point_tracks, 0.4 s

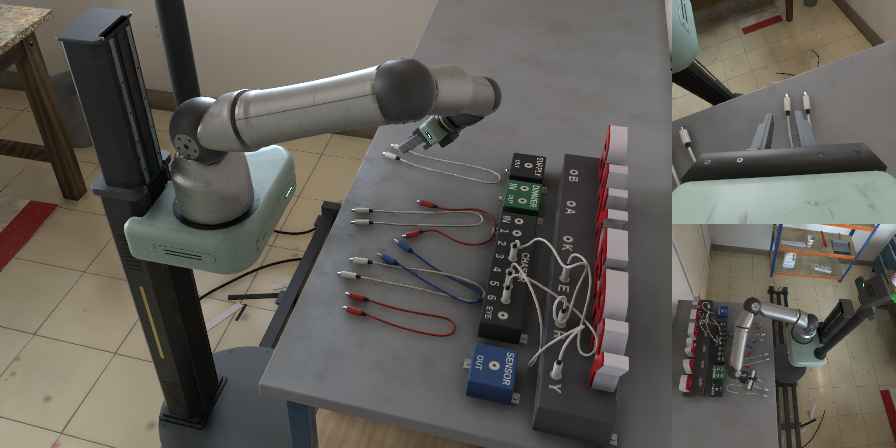R 160 -176 1558, -55 31 78, 56 -55 62, 30. Base. Camera 1764, -4 -76 -65
0: (445.2, 118.5, 1.465)
1: (402.7, 147.5, 1.543)
2: (414.1, 136.6, 1.574)
base: (0.000, 0.000, 0.000)

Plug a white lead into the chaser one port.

0: (444.1, 120.1, 1.475)
1: (401.3, 147.7, 1.553)
2: (412.7, 136.7, 1.584)
